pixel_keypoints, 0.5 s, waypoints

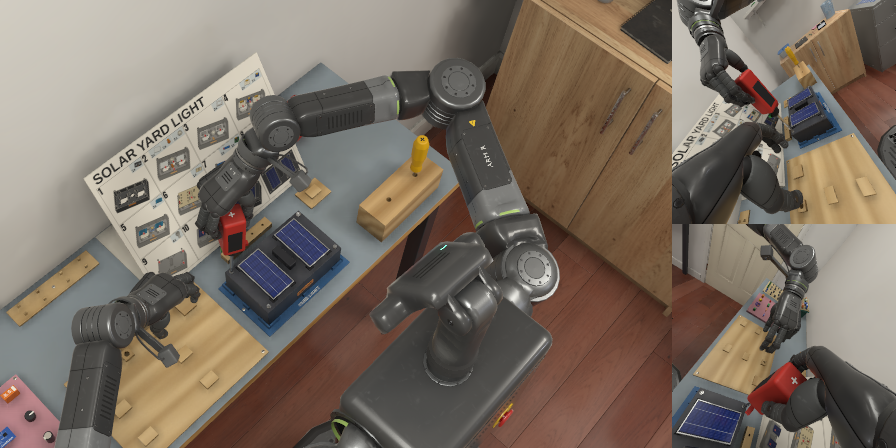R -190 1 1475, -9 53 85, -80 47 -38, 34, tips 26 19 125, 21 70 125, 6 66 124, -10 44 56, -22 42 50. L -277 156 1466, 1 39 92, -52 79 -33, 64, tips 15 -8 124, 24 -86 125, 6 -86 125, -10 -40 66, -22 -39 60. Base. Camera 2347, 6 -50 -86

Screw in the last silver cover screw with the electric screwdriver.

R390440497400489496383506499t495549478i499473490m499482492r500500500l501498502 L327599500327662500355603500t500500500i500500500m500500500r500500500l500500500 B500500501
